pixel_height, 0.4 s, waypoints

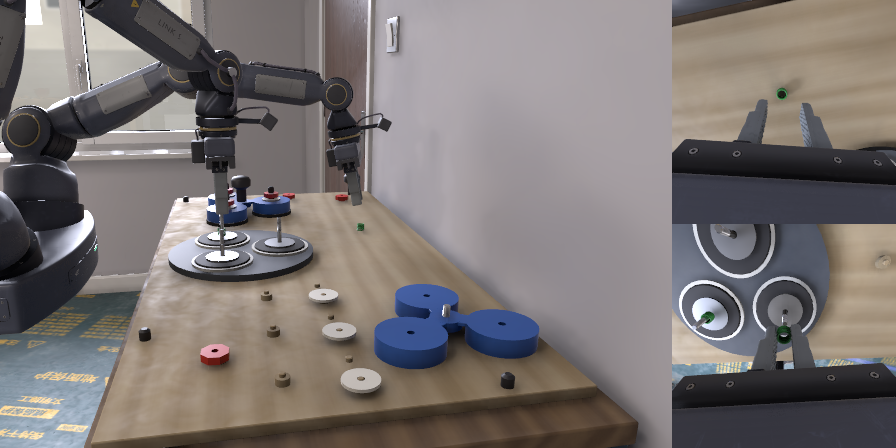R -197 228 935, 0 100 0, 24 0 -97, 16. L 46 267 1178, 20 98 -2, -8 0 -100, 37. Base. Camera 358, 0 27 96, 100 0 0

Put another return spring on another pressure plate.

R221205130499499500485 L359202076500500499500 B500500500
